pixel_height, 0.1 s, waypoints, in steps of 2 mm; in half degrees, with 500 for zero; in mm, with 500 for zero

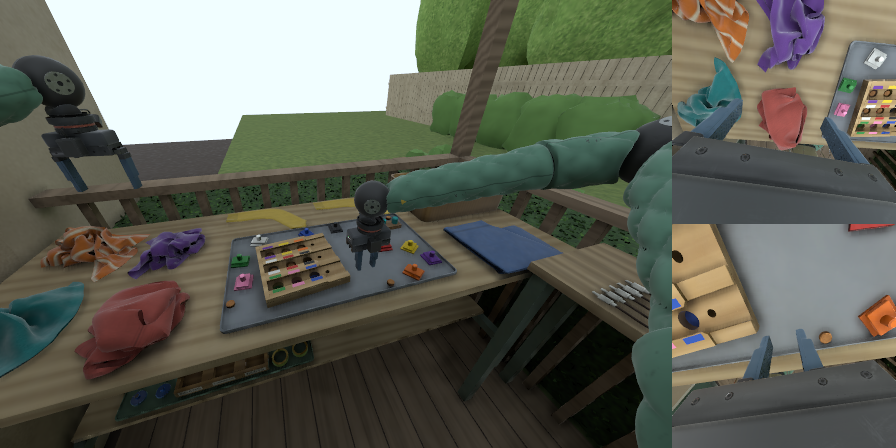R 87 443 492, -1 100 1, 94 0 33, 34. L -552 208 513, 0 100 0, 99 0 16, 110. Camera 1315, 0 53 85, 100 0 0

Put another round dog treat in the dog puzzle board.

R386267434499493499500 L108183554500500500500
